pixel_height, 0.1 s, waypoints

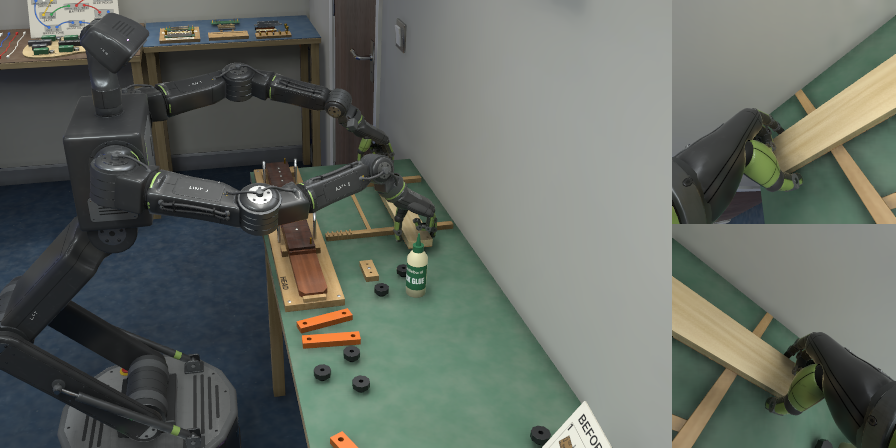R 193 886 1543, 3 100 0, 98 -2 20, 47, tips 15 4 125, 15 89 126, 6 43 75, -10 40 66, -21 39 59. L 115 885 1952, 3 100 1, -98 3 -19, 47, tips 15 -4 124, 15 -89 126, 6 -43 75, -10 -40 66, -21 -39 59. Base. Camera 916, 0 48 87, 100 0 0

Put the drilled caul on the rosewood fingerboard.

R415234030500500500495t500505500i500495500m500500500r500500500l500500500 L375164031500500501495t500494500i500505500m500500499r500500500l500500501 B501499500
